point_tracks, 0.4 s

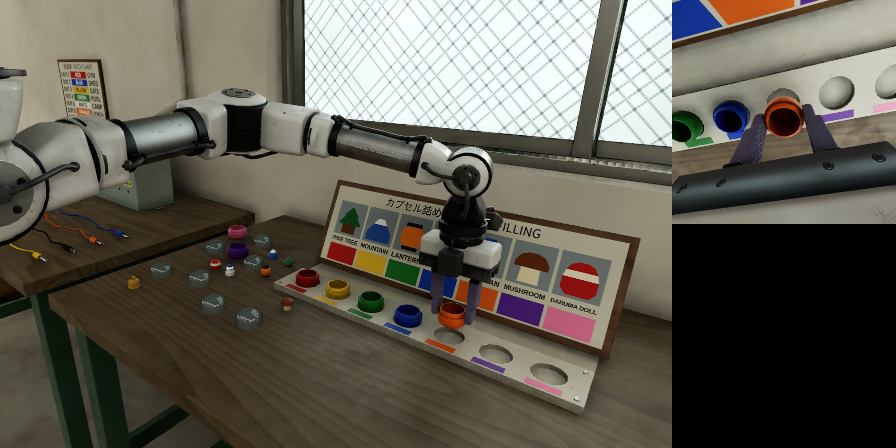R 187 137 697, -1 94 33, 80 20 -56, 45. Base. Camera 416, 2 -94 -33
0: (459.8, 238.9, 0.657)
1: (433.3, 302.7, 0.715)
2: (472.0, 315.4, 0.678)
base: (0.000, 0.000, 0.000)

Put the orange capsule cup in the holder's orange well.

0: (457.6, 254.3, 0.666)
1: (432.5, 316.4, 0.722)
2: (468.5, 328.9, 0.688)
